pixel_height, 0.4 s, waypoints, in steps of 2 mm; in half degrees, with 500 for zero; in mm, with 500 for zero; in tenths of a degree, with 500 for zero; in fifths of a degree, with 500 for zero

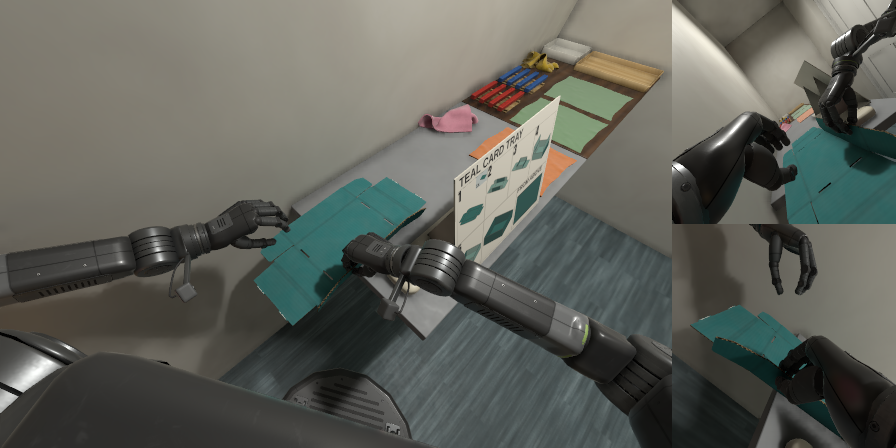R 40 559 290, -18 97 15, -75 -23 62, 0, tips 16 43 122, 21 56 125, 4 55 124, -12 54 121, -27 54 109. L -128 479 333, 59 74 33, -65 67 -36, 31, tips 15 -24 124, 21 -69 126, 4 -70 125, -12 -70 122, -28 -72 109. Base. Head 14 52. Camera 1411, 0 80 60, 100 0 0

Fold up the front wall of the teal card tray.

R369274426500479500500t502520491i499483493m500495498r501499500l500500500 L276233466500500500499t500500500i500500500m500501500r500500500l500500500 B500500500
